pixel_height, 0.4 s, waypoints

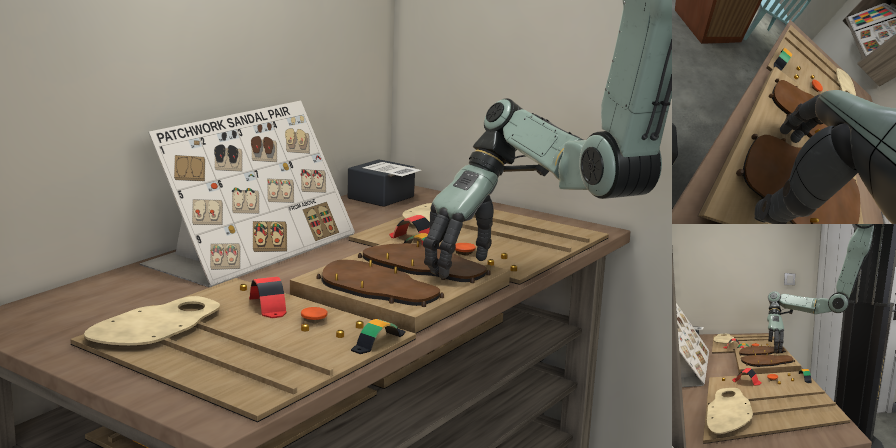R 231 616 1803, -4 100 5, -73 1 -68, 95, tips 19 -1 148, 31 114 150, 8 112 150, -13 48 80. Base. Camera 673, 0 29 96, 100 -1 0

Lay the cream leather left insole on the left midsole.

R432245087499517500499t500500500i500499500m500500500r500500500 B500500500
